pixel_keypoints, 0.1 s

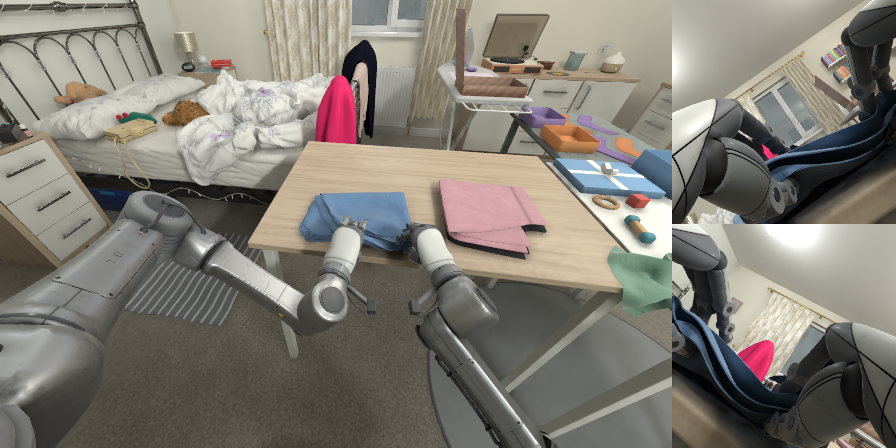R 173 40 668, -19 -6 98, -14 -99 -8, 1, tips 16 38 135, 26 55 136, 7 56 136, -12 53 132. L 57 39 671, 23 -5 97, -16 98 9, 11, tips 19 -50 131, 24 -96 139, 6 -59 138, -11 -76 132. Base. Camera 1253, 0 -76 -65

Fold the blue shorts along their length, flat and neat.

R592532499568533500566510498t499492499i500516500m500516500r500517501 L513529500519533501522508499t496520503i501521498m500488497r500503500
